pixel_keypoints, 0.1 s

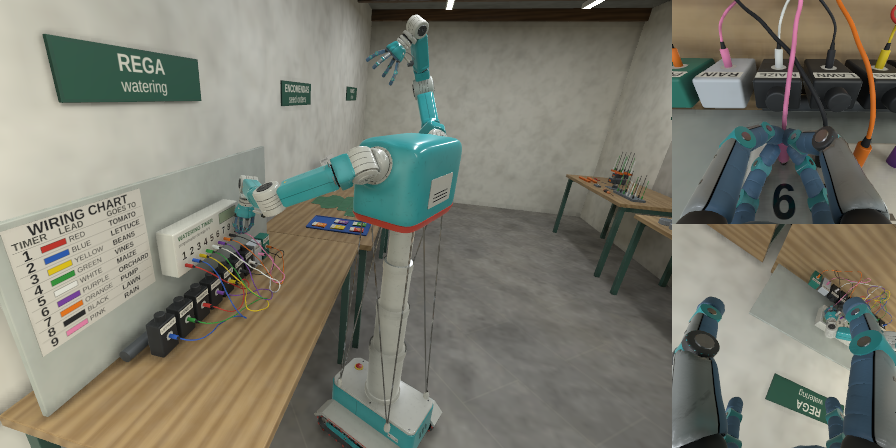R 186 -651 1418, -66 64 40, -39 17 -90, 126, tips 0 -73 123, 72 0 123, 0 72 123, -72 0 123. L -400 29 1428, -22 89 40, 50 46 -74, 7, tips 0 6 121, 8 0 121, 0 -14 123, -13 0 124. Base. Camera 777, 5 -93 -36

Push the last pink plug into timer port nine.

R563235500547277500537264500 L408471500405510504405508497t500487491i480500486m500525484r526500483
